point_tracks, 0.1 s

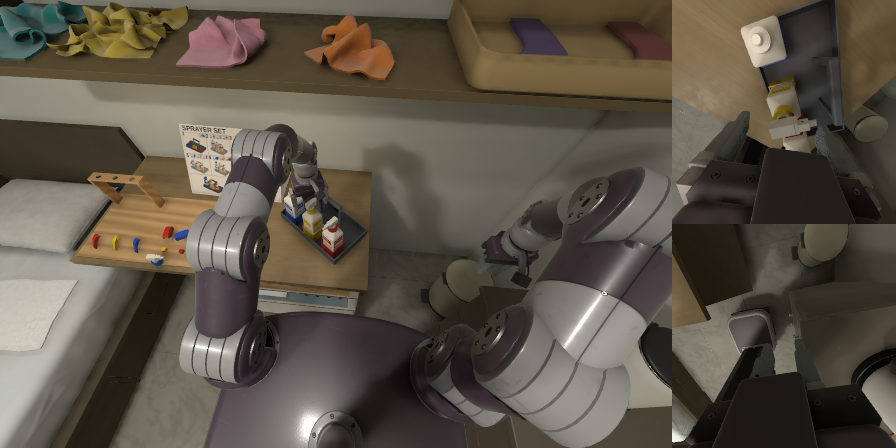R 401 117 674, 0 55 83, 99 9 -6, 31. L -89 -73 888, 0 55 83, 95 -27 18, 94. Base. Camera 909, 0 -55 -84
0: (513.8, 245.4, 0.573)
1: (477.3, 266.3, 0.675)
2: (497.1, 268.2, 0.672)
10: (306.1, 177.7, 0.788)
11: (325.0, 197.7, 0.899)
12: (293.4, 206.1, 0.878)
base: (0.000, 0.000, 0.000)

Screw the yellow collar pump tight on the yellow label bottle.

0: (513.8, 245.5, 0.573)
1: (477.3, 266.3, 0.675)
2: (497.1, 268.3, 0.672)
10: (306.0, 177.6, 0.789)
11: (320.8, 192.5, 0.912)
12: (297.2, 211.6, 0.865)
